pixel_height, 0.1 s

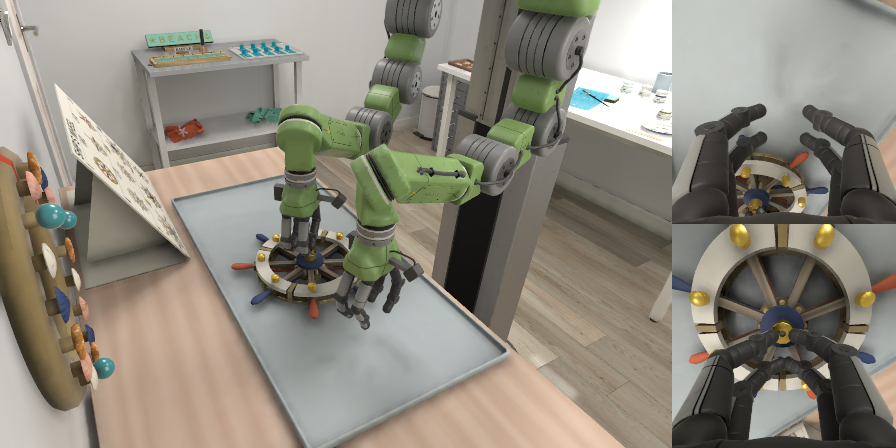R -57 567 805, 0 100 0, -26 0 -96, 10, tips 18 -13 145, 18 13 146, -18 5 145, -18 -4 145. L 71 558 611, 0 100 0, -71 0 -70, 40, tips 19 28 147, 18 -28 147, -18 -28 146, -18 28 146. Base. Camera 630, 1 54 84, 100 -3 0

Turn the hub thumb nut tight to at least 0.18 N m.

R303243063500560500490t500527484i500461473m500463472r500537471 L368307072500500500501t499500500i500500500m500500500r500500501 B500500500
